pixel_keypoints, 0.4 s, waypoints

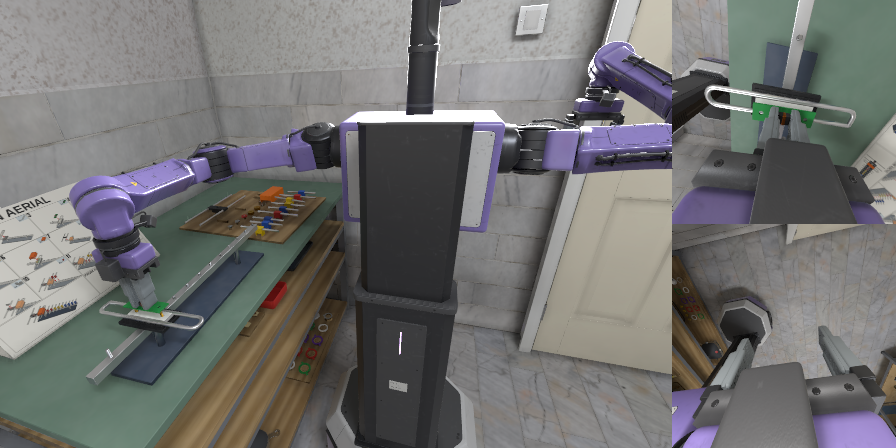R 697 -217 895, 5 89 45, 96 8 -28, 94. L -383 151 638, 6 89 45, -96 -7 26, 17. Base. Camera 1315, -5 -89 -45

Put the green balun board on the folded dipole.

R760315500 L288539506305613502312615508 B501500500
